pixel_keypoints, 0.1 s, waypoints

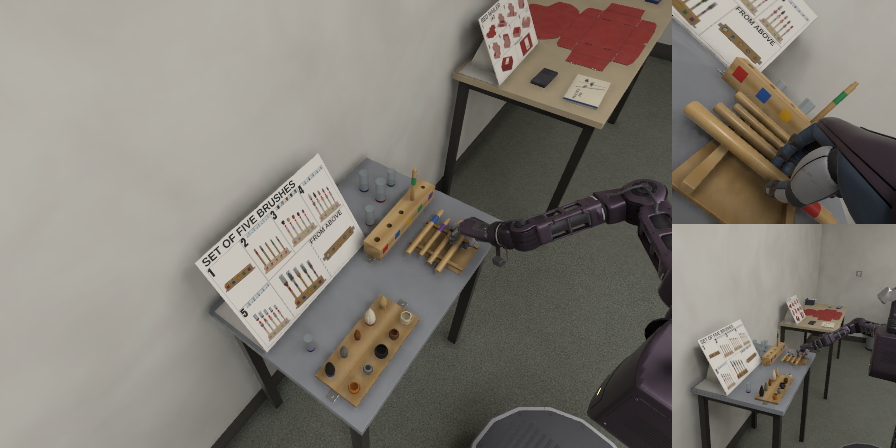R 338 52 1262, -21 44 87, -76 -63 14, 13, tips 13 27 105, 20 52 106, 5 52 105, -9 34 55, -18 33 50. Base. Camera 1058, -7 -63 -77

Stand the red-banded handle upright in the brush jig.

R641498500623530501618523499t500502499i500499500m500499499l500500500 B500500500
